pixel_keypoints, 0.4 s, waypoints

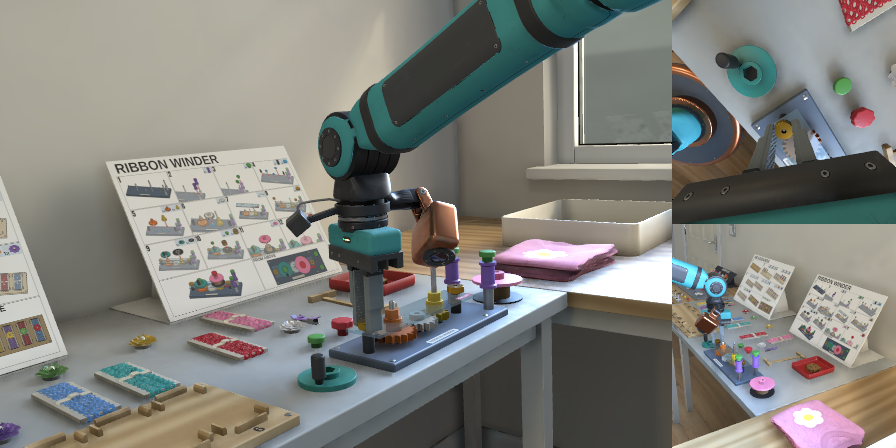R 41 122 899, 5 99 15, -46 -11 88, 22. Camera 311, -6 -99 -15

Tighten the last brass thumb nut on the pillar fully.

R526503500542648491519632508
